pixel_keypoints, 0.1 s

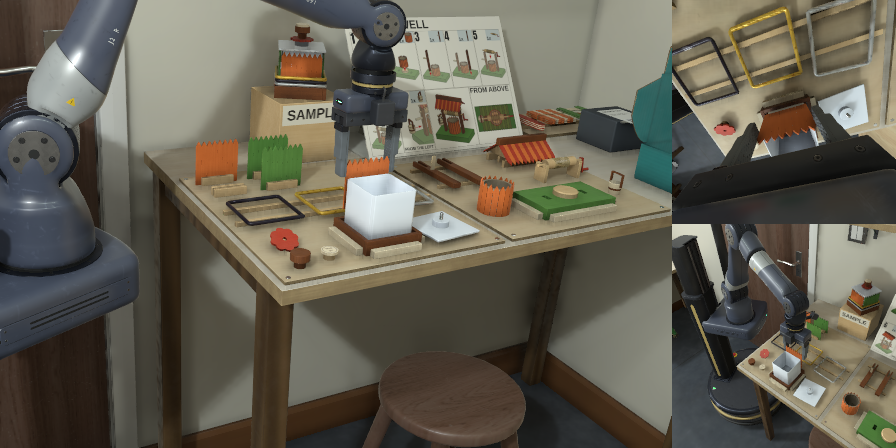R 46 -93 1255, -7 92 37, 87 -13 48, 78. Base. Camera 507, 7 -92 -39

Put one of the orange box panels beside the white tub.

R537314505504427504551421502
